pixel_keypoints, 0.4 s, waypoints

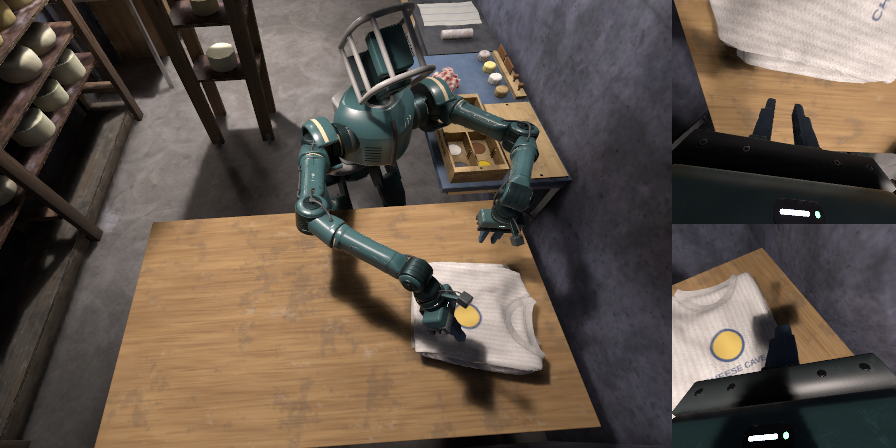R 299 269 824, 58 75 31, -41 60 -69, 0. L 454 44 1022, 3 54 84, -99 -7 8, 25. Base. Camera 1060, -3 -52 -85

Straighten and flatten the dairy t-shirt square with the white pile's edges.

R610612496634661493630675491 L668487499645519500660520500 B500500500
